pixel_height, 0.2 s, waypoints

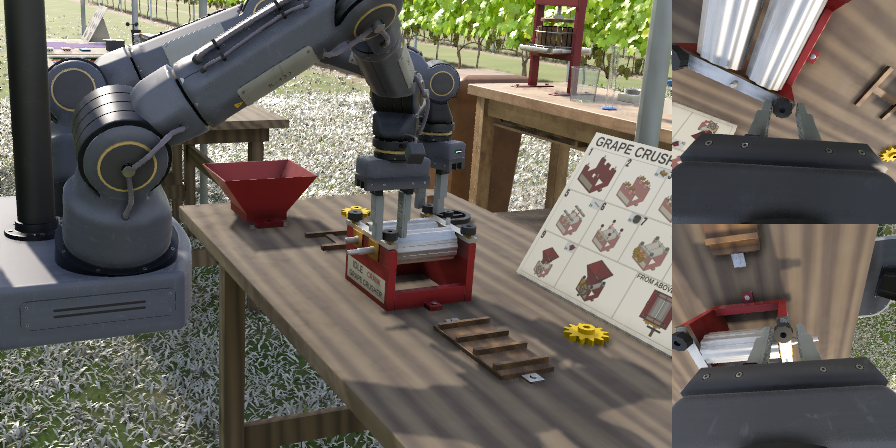R 101 386 1339, 0 100 0, -93 0 -38, 33. L 184 386 1524, 0 100 0, -71 0 71, 33. Base. Camera 519, 1 27 96, 100 -4 0

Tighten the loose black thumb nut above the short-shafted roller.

R389229133500446500500 L428204132500444500500 B500500500
